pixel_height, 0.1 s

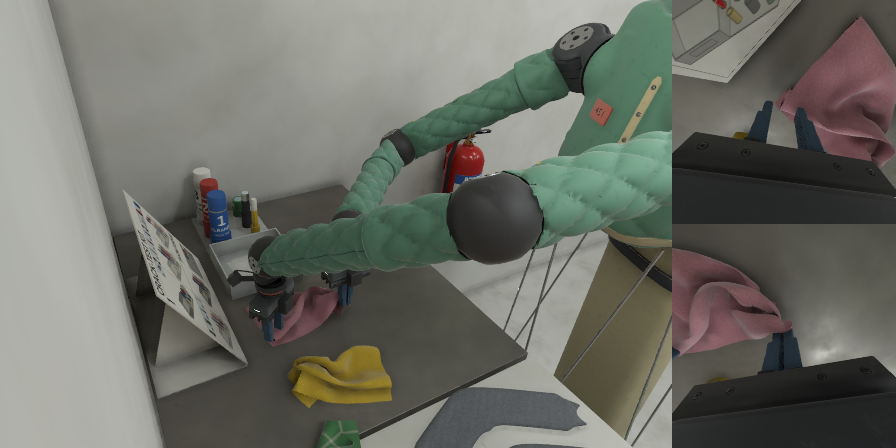R 50 792 875, 0 100 0, 86 0 51, 3. L -114 798 775, 0 100 0, 44 0 90, 32. Base. Camera 838, 2 55 84, 100 -3 0

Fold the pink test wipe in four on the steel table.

R344299046500500500499 L274331039500501500500 B500500500
